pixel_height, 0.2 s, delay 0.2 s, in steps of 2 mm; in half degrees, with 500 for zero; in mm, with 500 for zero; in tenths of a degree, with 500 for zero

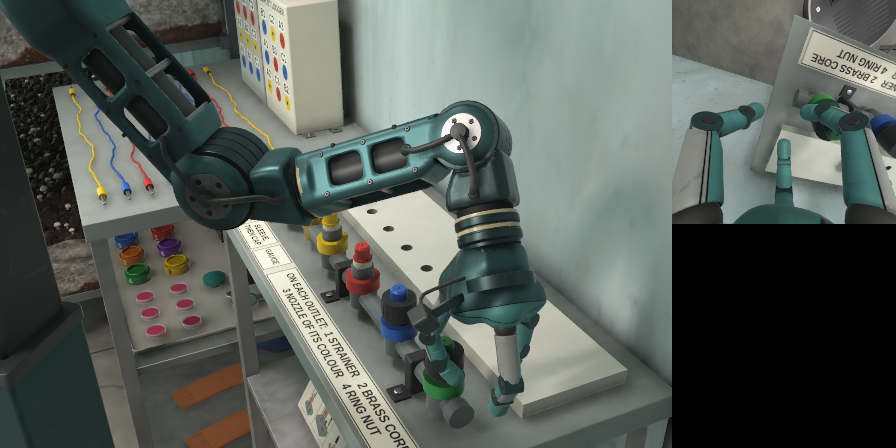R 126 517 598, 0 100 0, -17 0 99, 50, tips 0 -35 152, 27 15 152, -30 17 152. Base. Camera 1468, -2 48 87, 100 5 0

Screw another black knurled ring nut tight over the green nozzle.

R444354475500499500503t500501500i505503500m500501500
